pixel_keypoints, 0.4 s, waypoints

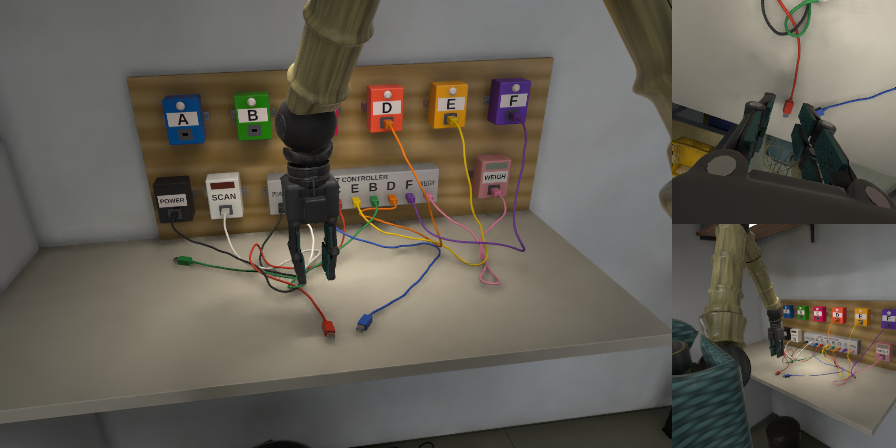R -36 67 785, 3 92 39, 97 -11 19, 34. Base. Camera 527, -3 -90 -44

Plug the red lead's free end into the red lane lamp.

R476472511466577511494571509 B500500500
